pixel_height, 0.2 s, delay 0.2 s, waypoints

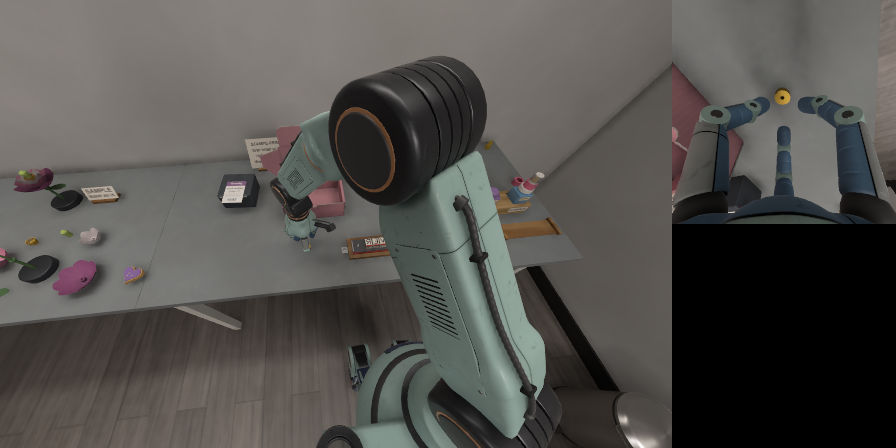R -99 635 345, 0 100 0, -72 0 -69, 38, tips 0 -27 146, 23 14 147, -23 13 147. Base. Head -6 57. Camera 700, 0 84 54, 100 0 0

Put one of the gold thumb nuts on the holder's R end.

R306243030500501499500t500500501i500500500m500500500 B500500500
